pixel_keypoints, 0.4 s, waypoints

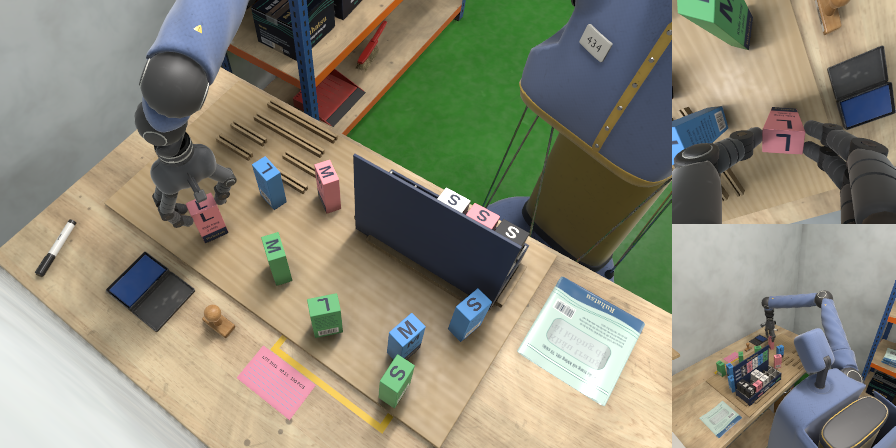R -261 -37 1072, 1 46 89, -89 42 -20, 51, tips 0 -38 177, 15 35 178, -15 36 179. Base. Camera 1916, -5 -51 -86

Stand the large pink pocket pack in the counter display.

R349411482377454483351472485t500509498i500495499m500493499 B500500500
